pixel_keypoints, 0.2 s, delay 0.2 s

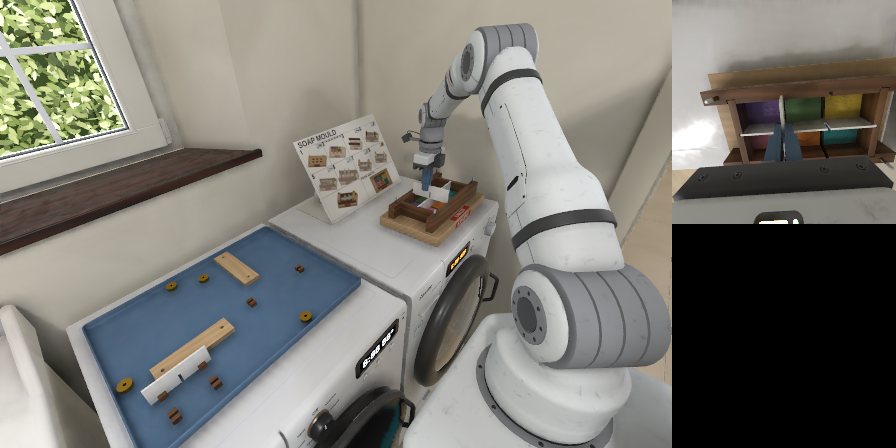R 293 -123 993, 7 84 54, 68 -43 60, 3. Base. Camera 1424, -7 -84 -54

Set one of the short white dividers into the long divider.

R592391502588445505589443499 B500500500
